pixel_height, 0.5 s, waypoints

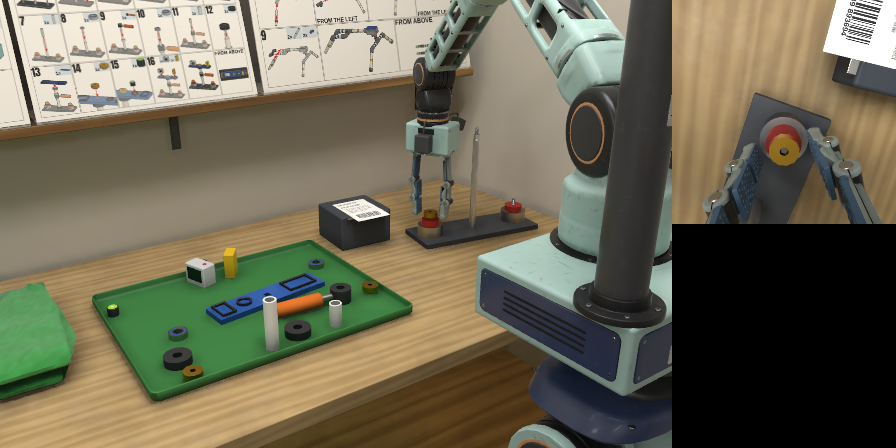R 190 489 1344, 0 100 0, -83 0 55, 50. Base. Camera 568, -1 36 93, 100 2 0

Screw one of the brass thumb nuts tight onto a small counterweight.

R430205078500496501460 B500500500
